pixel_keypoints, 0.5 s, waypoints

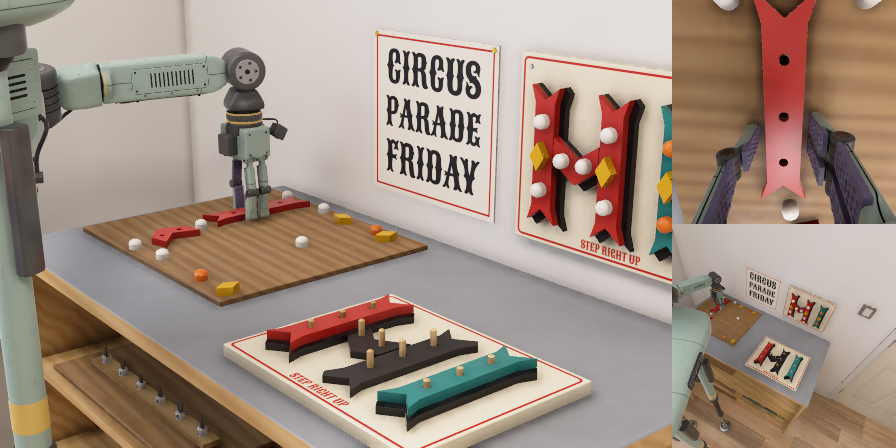R -159 -34 1879, 1 95 30, 61 23 -76, 48. Base. Camera 556, -1 -95 -30

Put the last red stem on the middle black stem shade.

R409373500404466496419475505 B500500500
